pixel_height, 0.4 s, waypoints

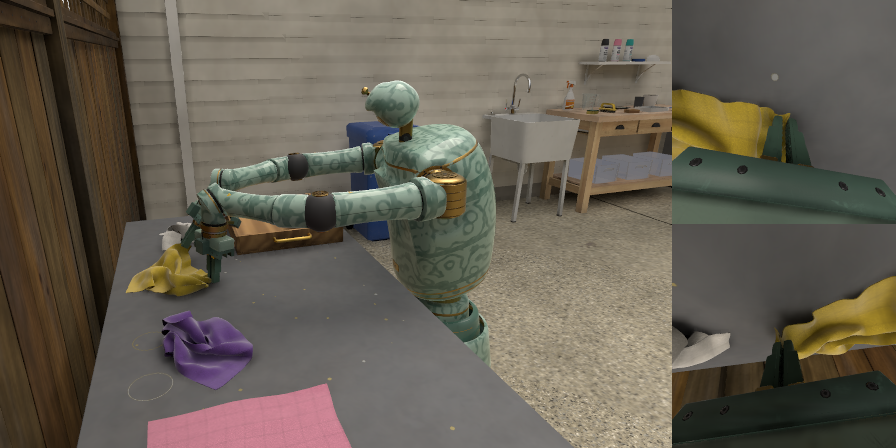R -436 508 1277, -53 79 -32, 51 0 -86, 2. L -325 548 1137, -9 100 -2, 75 6 -66, 7. Base. Camera 563, 0 33 94, 100 0 0

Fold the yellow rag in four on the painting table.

R185242055500501500501 L212277010500500499497 B500500500
